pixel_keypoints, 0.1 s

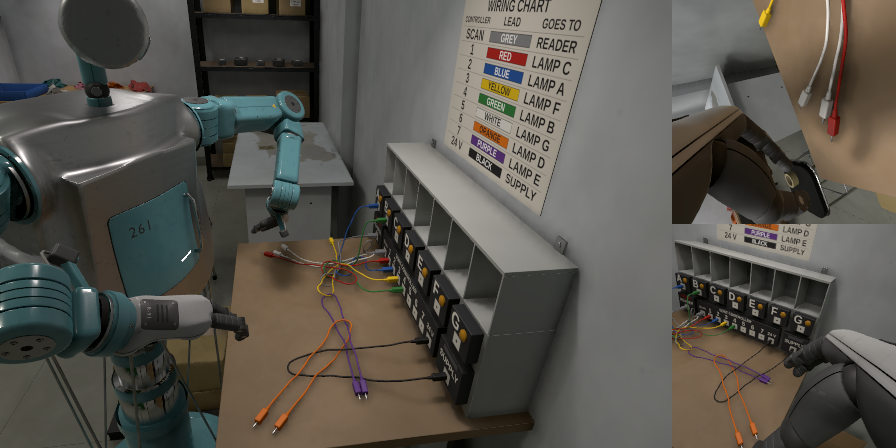R -192 151 561, -9 52 85, 97 -16 19, 96, tips 15 -12 123, 21 106 124, 4 106 125. L -225 16 1230, -77 45 46, -46 11 -88, 14, tips 16 -26 124, 15 -68 126, 6 -43 74. Base. Camera 692, 3 -89 -46

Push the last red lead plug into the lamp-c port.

R336618500t500500500 L453473501424507505432500510t500499500i500500500m500500500 B500500500
